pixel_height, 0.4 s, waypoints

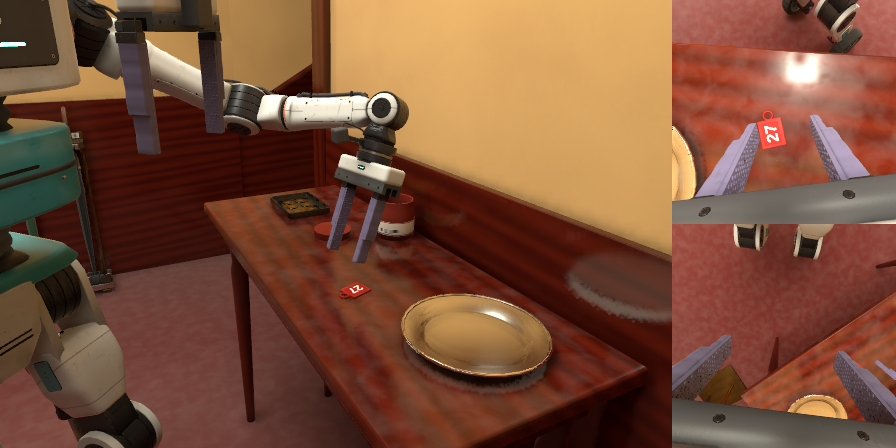R -189 116 625, 0 100 0, 33 0 94, 128. L 20 371 841, -28 94 -21, -62 -1 78, 64. Camera 448, 0 36 93, 100 0 0

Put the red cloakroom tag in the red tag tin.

R184132332500500500500 L357259062497491502500
